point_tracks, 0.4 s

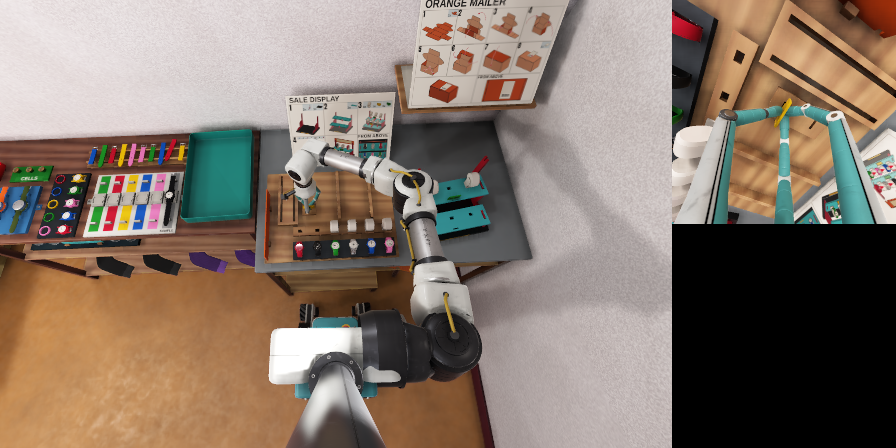R -109 -72 1221, 0 36 93, -4 -93 36, 1, tips 0 -9 199, 5 4 199, -5 4 199. Base. Camera 1156, 0 -36 -93
0: (305.0, 191.2, 1.109)
1: (307.8, 207.4, 1.217)
2: (307.8, 202.5, 1.225)
3: (0.000, -0.009, 0.199)
4: (0.005, 0.004, 0.199)
5: (-0.005, 0.004, 0.199)
base: (0.000, 0.000, 0.000)

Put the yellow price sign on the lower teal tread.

0: (311.1, 188.4, 1.078)
1: (313.1, 205.1, 1.186)
2: (313.7, 200.5, 1.193)
3: (0.000, -0.001, 0.197)
4: (-0.002, -0.001, 0.195)
5: (0.003, -0.004, 0.195)
